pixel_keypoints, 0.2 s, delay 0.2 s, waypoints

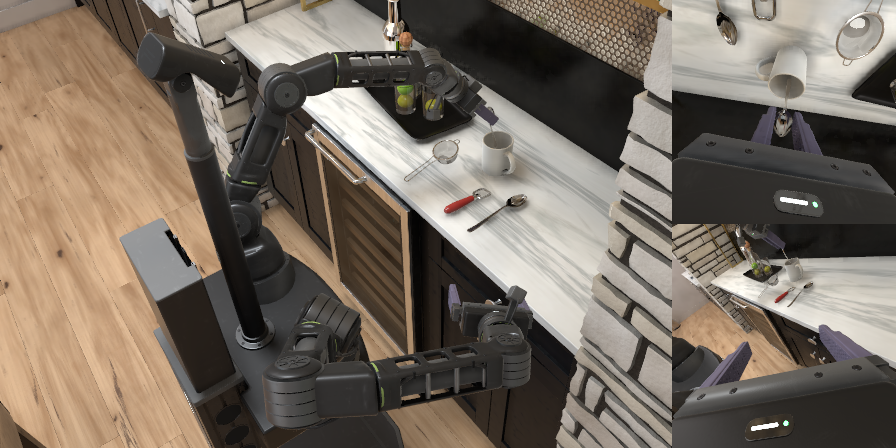R 285 137 1348, 6 -30 95, 100 9 -3, 110. L 380 -271 1748, 66 31 69, -42 -60 68, 28. Camera 2175, -10 -71 -70

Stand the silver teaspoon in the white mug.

R656644500612599500679609500 L623339526643362524651374527
